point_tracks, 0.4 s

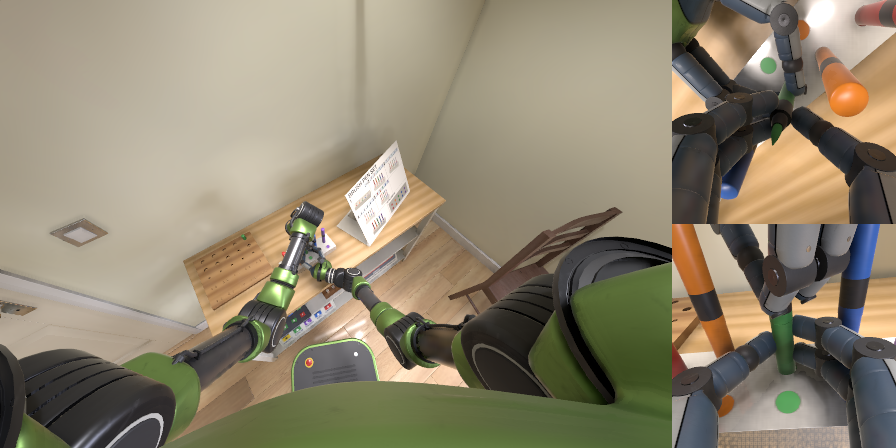R -125 115 965, -59 -62 52, 80 -50 32, 8, tips 0 -13 144, 12 12 146, -12 12 146. L -131 86 930, 11 56 82, -96 -17 24, 9, tips 0 14 146, 12 -13 147, -12 -12 146. Base. Camera 939, 0 -54 -84
0: (321.5, 270.0, 0.902)
1: (303.2, 251.5, 0.961)
2: (308.6, 248.1, 0.969)
3: (0.000, -0.013, 0.144)
4: (0.012, 0.012, 0.146)
5: (-0.012, 0.012, 0.146)
10: (296.3, 228.0, 0.832)
11: (300.3, 243.0, 0.934)
12: (306.7, 244.4, 0.927)
13: (0.000, 0.014, 0.146)
14: (0.012, -0.013, 0.147)
15: (-0.012, -0.012, 0.146)
base: (0.000, 0.000, 0.000)

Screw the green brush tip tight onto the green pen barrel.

0: (321.4, 270.0, 0.902)
1: (303.9, 251.1, 0.961)
2: (307.8, 248.6, 0.968)
3: (0.000, 0.010, 0.132)
4: (0.012, -0.008, 0.137)
5: (-0.012, -0.010, 0.135)
10: (296.8, 227.1, 0.835)
11: (301.6, 242.5, 0.936)
12: (305.4, 244.6, 0.928)
13: (0.000, 0.009, 0.143)
14: (0.012, -0.008, 0.145)
15: (-0.012, -0.010, 0.145)
